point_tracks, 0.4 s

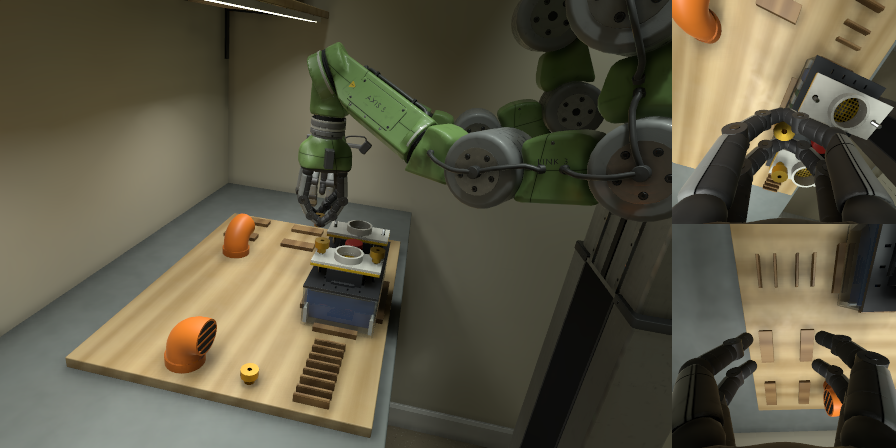R -23 -65 1026, -9 92 37, -19 35 -92, 69, tips 18 -42 147, 18 43 146, -18 42 146, -18 -42 147. L -31 -16 827, -11 92 39, 98 3 20, 0, tips 19 3 146, 18 -4 147, -18 -3 145, -18 4 146. Base. Camera 473, 10 -92 -39
0: (329.4, 142.7, 0.981)
1: (329.0, 189.1, 1.067)
2: (320.8, 200.6, 0.986)
3: (0.018, -0.042, 0.147)
4: (0.018, 0.043, 0.146)
5: (-0.018, 0.042, 0.146)
6: (-0.018, -0.042, 0.147)
10: (324.5, 150.9, 0.781)
11: (323.4, 214.7, 0.829)
12: (312.7, 214.3, 0.825)
13: (0.019, 0.003, 0.146)
14: (0.018, -0.004, 0.147)
15: (-0.018, -0.003, 0.145)
16: (-0.018, 0.004, 0.146)
base: (0.000, 0.000, 0.000)

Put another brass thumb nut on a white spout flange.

0: (329.5, 142.6, 0.980)
1: (329.0, 188.9, 1.066)
2: (320.8, 200.5, 0.985)
3: (0.018, -0.043, 0.147)
10: (343.9, 143.9, 0.813)
11: (341.7, 206.5, 0.857)
12: (331.6, 204.6, 0.861)
13: (0.018, -0.012, 0.138)
14: (0.018, 0.018, 0.134)
15: (-0.018, 0.017, 0.134)
16: (-0.018, -0.016, 0.135)
